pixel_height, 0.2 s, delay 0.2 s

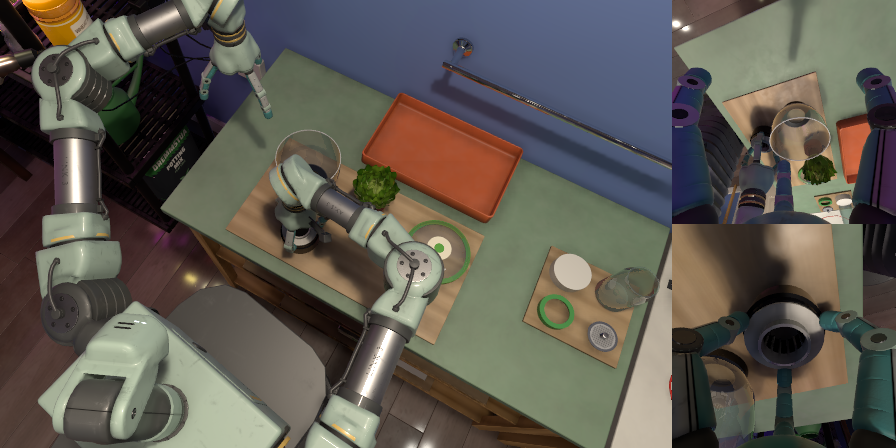R -54 1006 402, 0 100 0, -98 0 -21, 77, tips 0 -46 147, 41 24 147, -40 24 147. L -172 810 639, 0 100 0, 31 0 95, 142, tips 0 82 147, 71 -41 147, -71 -41 147. Base. Camera 1070, 3 92 38, 100 -3 0

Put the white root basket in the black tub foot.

R299227061500500500512t500493500i506504500m494504500 L242087260 B500500500
